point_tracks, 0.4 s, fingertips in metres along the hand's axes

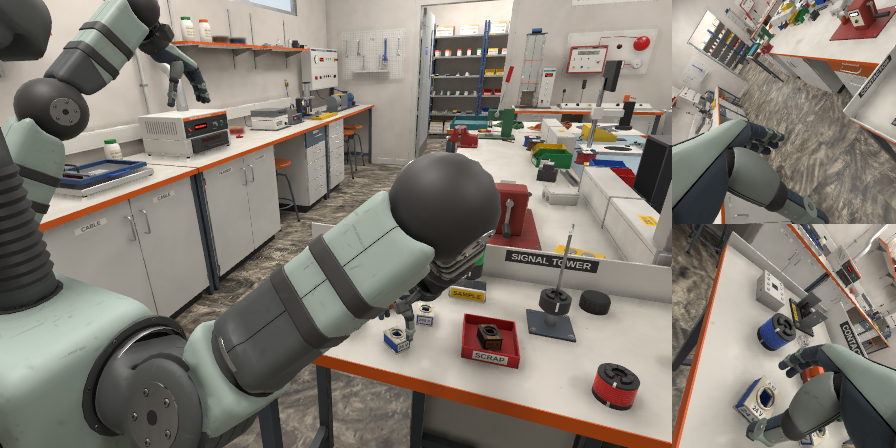R 117 195 731, 2 92 39, -49 -33 81, 65, tips 13 1 104, 20 78 105, 5 78 105, -8 34 55. L -320 -270 819, 3 92 39, -43 36 -83, 81, tips 13 10 103, 18 -89 104, 3 -89 105, -11 -90 102. Base. Camera 521, -3 -92 -39
0: (398.1, 269.4, 0.684)
1: (409.5, 335.6, 0.697)
2: (382.4, 311.8, 0.765)
3 thumb: (0.013, 0.001, 0.104)
4 index: (0.020, 0.078, 0.105)
5 middle: (0.005, 0.078, 0.105)
6 ring: (-0.008, 0.034, 0.055)
10: (178.1, 38.1, 0.773)
11: (169.9, 101.4, 0.777)
12: (205.0, 97.5, 0.860)
13 thumb: (0.013, 0.010, 0.103)
14 index: (0.018, -0.089, 0.104)
15 middle: (0.003, -0.089, 0.105)
16 ring: (-0.011, -0.090, 0.102)
base: (0.000, 0.000, 0.000)

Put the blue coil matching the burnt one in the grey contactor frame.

0: (397.5, 279.5, 0.695)
1: (406.2, 342.2, 0.714)
2: (384.4, 322.4, 0.770)
3 thumb: (0.013, 0.010, 0.104)
4 index: (0.020, 0.070, 0.105)
5 middle: (0.005, 0.069, 0.105)
6 ring: (-0.008, 0.034, 0.056)
10: (177.8, 38.4, 0.773)
11: (169.8, 101.6, 0.778)
12: (204.8, 97.6, 0.861)
